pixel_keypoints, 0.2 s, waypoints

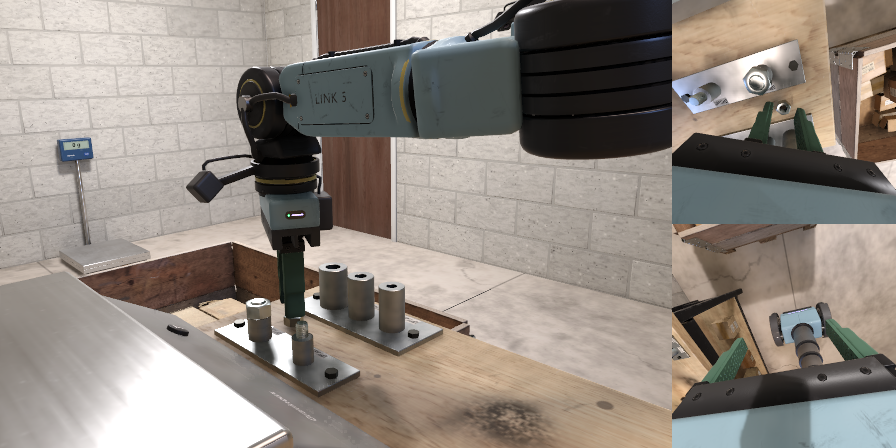R 319 -188 858, 3 97 24, 74 -18 65, 110. L -48 81 594, 3 97 25, -22 -24 94, 30. Camera 251, -3 -97 -24

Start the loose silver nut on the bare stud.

R706200500 L451461504452608503459635504
